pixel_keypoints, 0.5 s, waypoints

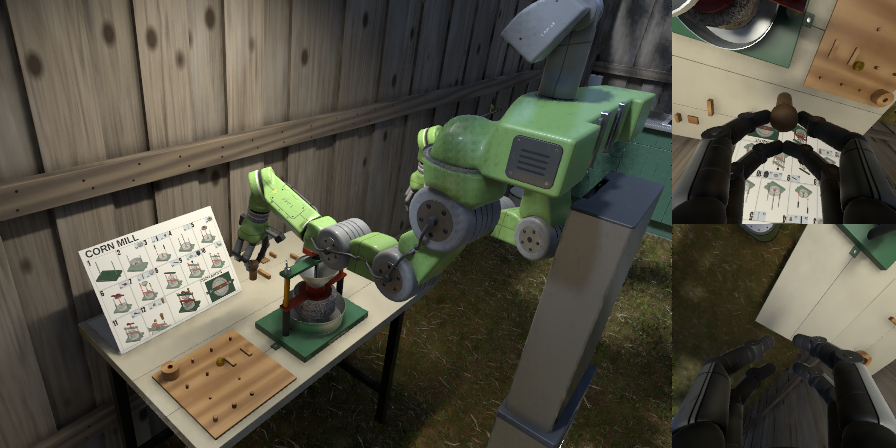R 272 -41 1524, -5 81 58, -99 -12 7, 19, tips 18 -18 146, 18 18 146, -18 18 146, -18 -18 146. L -248 103 1321, -26 81 53, -43 39 -81, 25, tips 18 20 146, 18 -21 146, -18 -7 141, -18 5 141. Base. Camera 932, 7 -89 -46

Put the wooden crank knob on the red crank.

R588432500587481500578479500t500500500i500500500m500500500r500500500 L469422510457479514463473505t501482493i499526489m500509495r500491496 B500500500
